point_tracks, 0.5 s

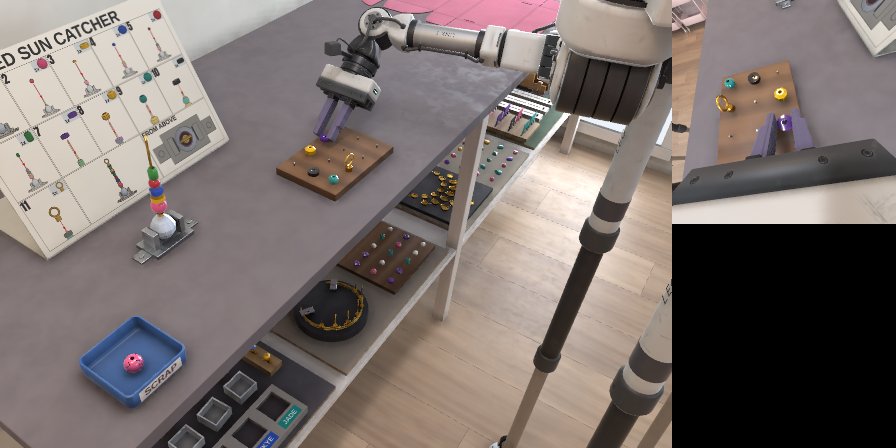R -19 -176 1215, -45 89 -3, -81 -39 44, 21. Camera 696, 3 -76 -65
0: (353.0, 75.6, 1.218)
1: (333.6, 134.7, 1.206)
2: (316.4, 127.6, 1.224)

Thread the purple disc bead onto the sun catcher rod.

0: (336.0, 47.6, 1.143)
1: (310.4, 108.5, 1.135)
2: (301.6, 105.0, 1.143)
